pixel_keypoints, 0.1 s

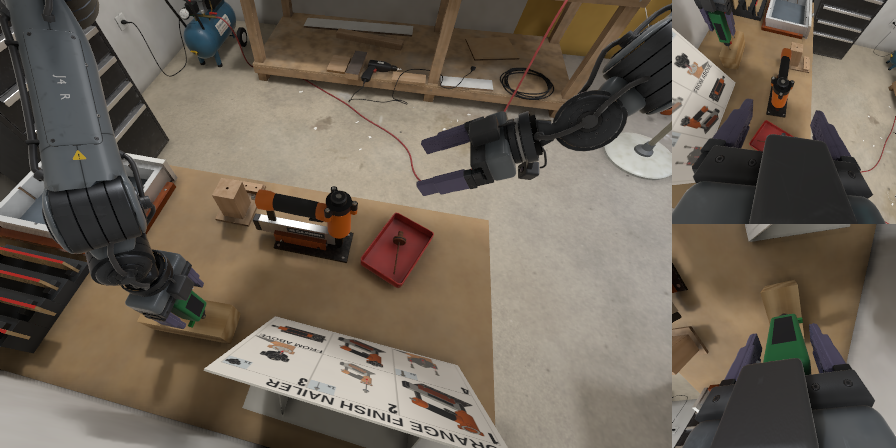R -285 148 592, 1 53 85, -19 84 -52, 70. L 155 -98 523, -79 16 60, 22 -83 51, 84. Base. Camera 1544, -2 -53 -85

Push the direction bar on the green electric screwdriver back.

R304561426 L671378499 B500500500
